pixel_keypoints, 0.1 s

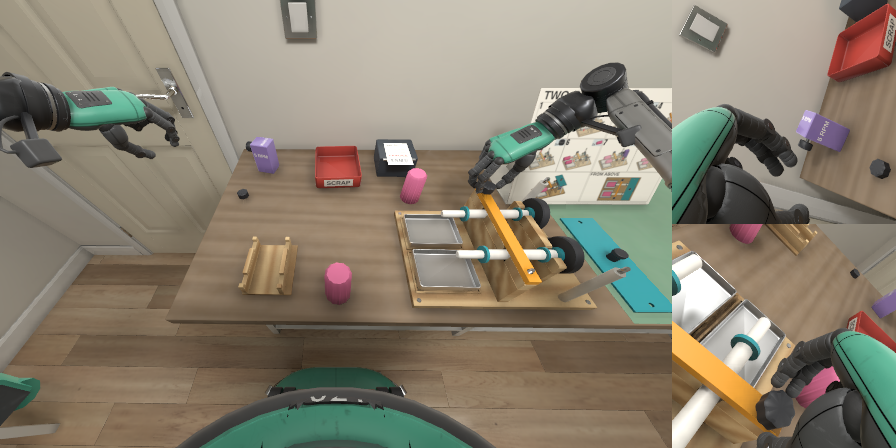R 359 -91 523, 0 61 79, -99 9 -6, 38, tips 15 20 125, 24 74 126, 6 73 125, -10 40 66, -22 39 59. L -349 -155 443, -7 25 97, -69 69 -23, 32, tips 15 -23 124, 23 -70 125, 6 -70 125, -10 -40 66, -22 -39 59. Base. Head 0 46. Camera 493, 0 -62 -78

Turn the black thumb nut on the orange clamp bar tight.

R684370501658434512645447488t500505500i500495500m500497501r500500500l501501500 L268311500312395498336369501t500500500i500500500m500501500r500500500l500500500 B500500500
